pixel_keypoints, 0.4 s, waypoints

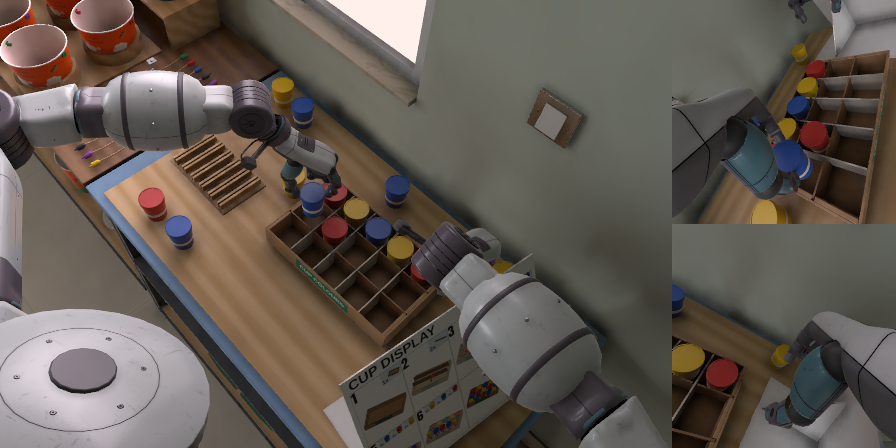R 240 98 1121, -2 54 84, 78 -51 35, 48, tips 21 11 153, 22 105 155, 9 54 93. L -50 -71 1268, -3 55 84, -100 -2 -2, 31, tips 22 -21 153, 22 -92 154, 9 -54 81. Camera 1169, 2 -54 -84

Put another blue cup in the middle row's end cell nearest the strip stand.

R638525502610590501637559502t500500500i500500500m500500500 L476420537468470534485470534t500495500i501505499m500500500
